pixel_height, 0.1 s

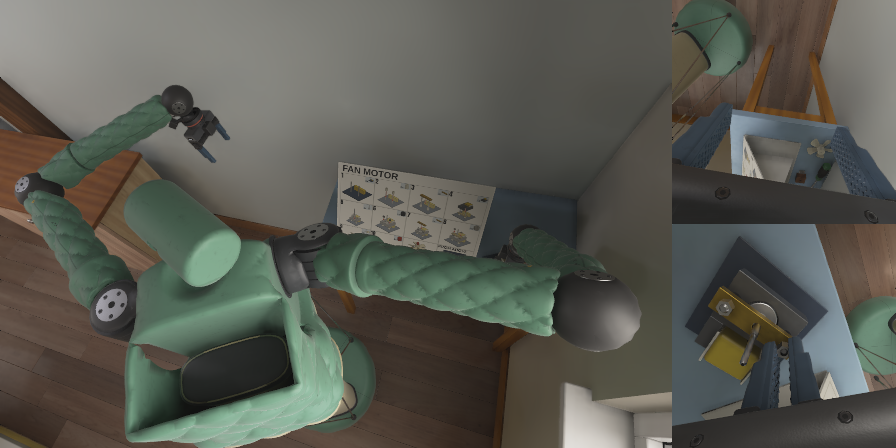R 385 1199 447, 0 100 0, -47 0 -88, 10. L -542 913 826, 19 98 -7, 36 0 93, 90. Base. Camera 1296, -13 87 48, 99 15 0

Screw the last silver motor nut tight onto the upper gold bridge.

R507267094500557500497 L218147383500500500500 B500500500
